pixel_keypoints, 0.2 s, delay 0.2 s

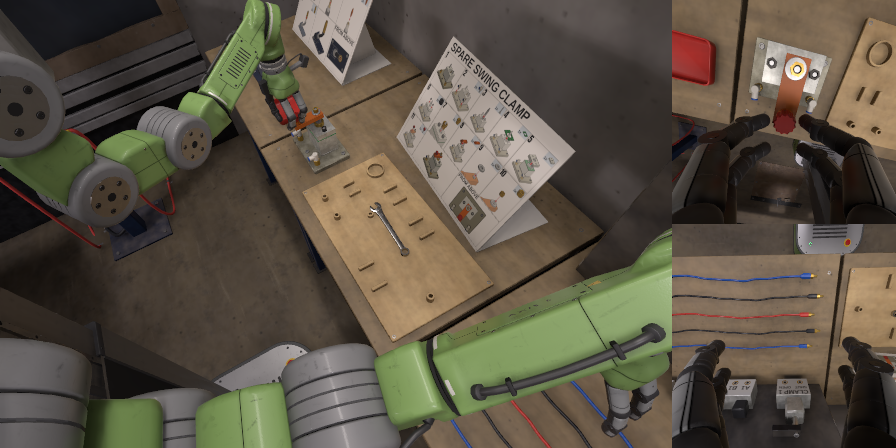R 305 178 493, 13 54 83, -46 -71 53, 126, tips 18 -74 147, 18 74 147, -18 74 147, -18 -74 147. L -119 -276 999, 13 54 83, 63 60 -49, 31, tips 19 23 147, 18 -24 147, -18 -23 147, -18 23 146. Base. Camera 817, -14 -54 -83

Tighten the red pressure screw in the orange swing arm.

R779664500 L447284496469342504447343489t500500500i500500500m500500499r500501500 B500500500
